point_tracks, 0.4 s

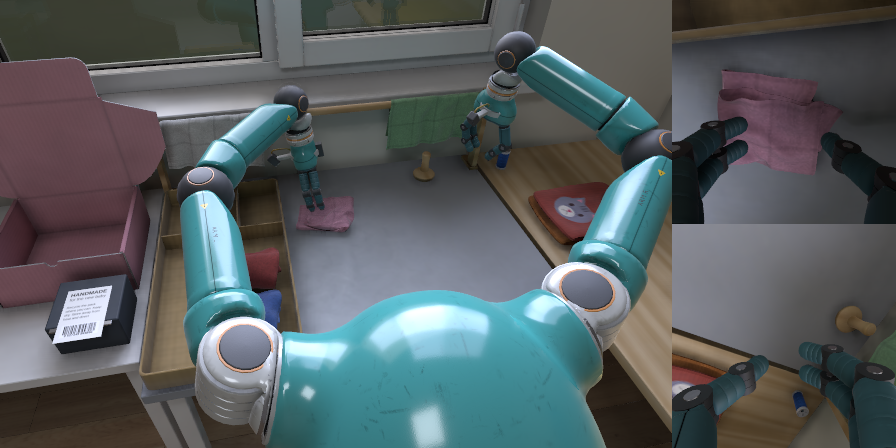R 325 -168 1035, -2 63 78, -65 -60 47, 26, tips 0 -22 146, 12 21 146, -12 21 147. L -48 -69 1101, 19 78 60, -5 -60 80, 65, tips 0 42 145, 12 -40 147, -12 -40 147. Base. Camera 721, 0 -76 -65
0: (495.9, 103.1, 0.942)
1: (488.8, 153.2, 1.024)
2: (472.3, 142.4, 1.045)
3: (0.000, -0.022, 0.146)
4: (0.012, 0.021, 0.146)
5: (-0.012, 0.021, 0.147)
10: (302.9, 150.0, 1.029)
11: (314.6, 184.5, 1.135)
12: (315.0, 204.2, 1.067)
13: (0.000, 0.042, 0.145)
14: (0.012, -0.040, 0.147)
15: (-0.012, -0.040, 0.147)
base: (0.000, 0.000, 0.000)

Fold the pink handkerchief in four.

0: (495.9, 103.1, 0.942)
1: (488.8, 153.2, 1.024)
2: (472.3, 142.5, 1.046)
3: (0.000, -0.023, 0.146)
10: (320.0, 150.7, 1.004)
11: (320.5, 184.4, 1.114)
12: (326.3, 206.2, 1.049)
13: (0.000, 0.043, 0.145)
14: (0.012, -0.041, 0.147)
15: (-0.012, -0.041, 0.147)
